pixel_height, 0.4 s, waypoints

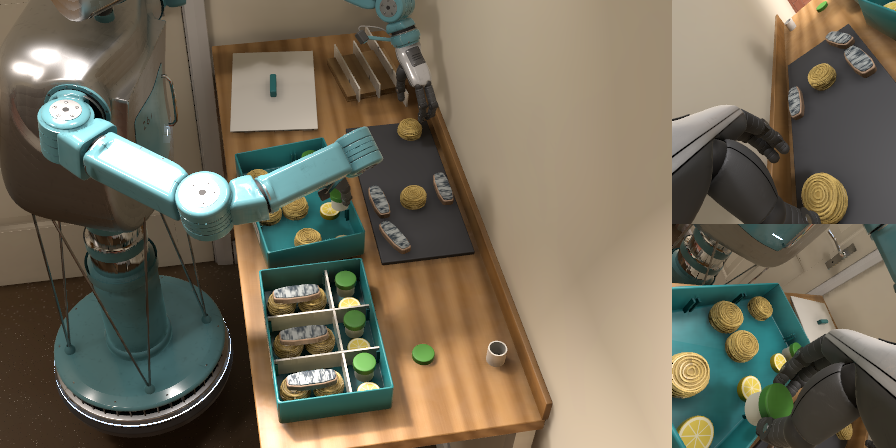R 8 1268 1332, 17 98 10, -53 1 85, 35, tips 15 22 124, 22 71 125, 4 71 125. L 172 1291 1633, 0 100 -1, -53 0 85, 67, tips 15 -6 124, 21 -87 125, 4 -87 125. Base. Camera 1386, 0 71 70, 100 0 0

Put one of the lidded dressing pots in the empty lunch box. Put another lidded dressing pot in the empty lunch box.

R338192118500500500485t500511498i500494499m500495499 L412105095500500500501t500500500i500500500m500500500 B496513500
